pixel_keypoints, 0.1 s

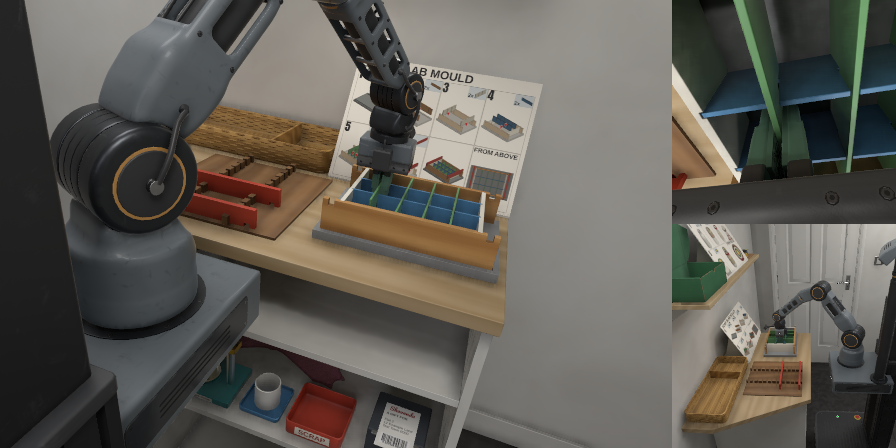R 84 -63 888, -11 88 46, 95 23 -22, 3. Base. Camera 415, 11 -88 -46

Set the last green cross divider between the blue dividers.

R553362503538451502547454503 B500500500
